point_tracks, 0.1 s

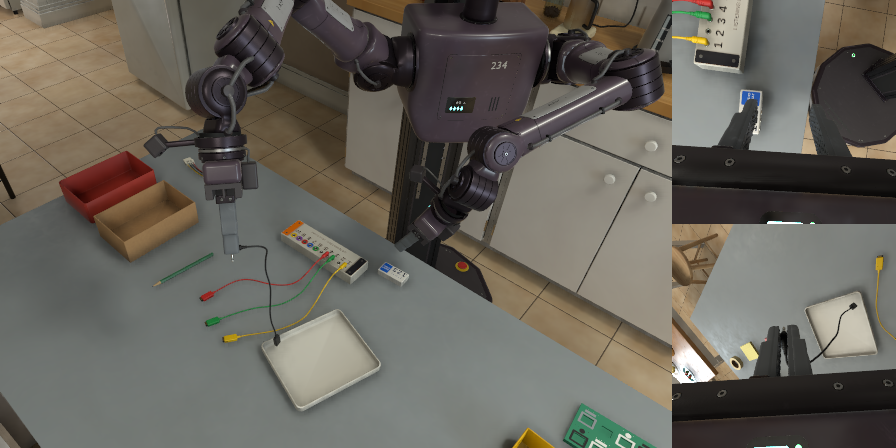R -148 28 751, 5 97 22, -15 -21 97, 7. L 151 28 1093, -43 43 79, 60 -52 61, 52. Camera 832, 3 -74 -67
0: (221.8, 157.9, 0.725)
1: (229.9, 245.1, 0.739)
2: (230.6, 240.6, 0.764)
10: (442.8, 210.2, 0.998)
11: (417.2, 227.2, 1.115)
12: (399.2, 245.9, 1.071)

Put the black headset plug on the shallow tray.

0: (219.3, 162.1, 0.727)
1: (227.6, 248.4, 0.743)
2: (228.1, 244.8, 0.763)
10: (450.2, 194.1, 0.998)
11: (423.9, 212.7, 1.116)
12: (406.2, 230.9, 1.072)
